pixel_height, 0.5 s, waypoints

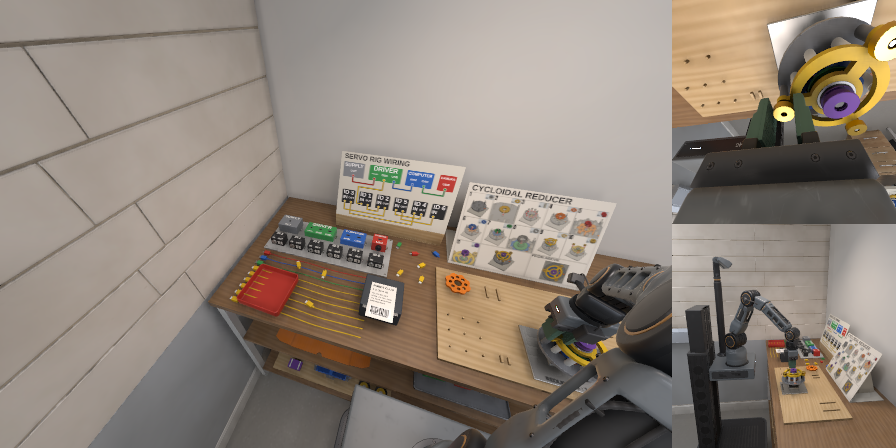R 529 564 238, -1 100 0, 96 1 -29, 24. Base. Head 18 42. Camera 697, 0 67 74, 100 0 0

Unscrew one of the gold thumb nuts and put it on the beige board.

R557331135500453500496 B500500500
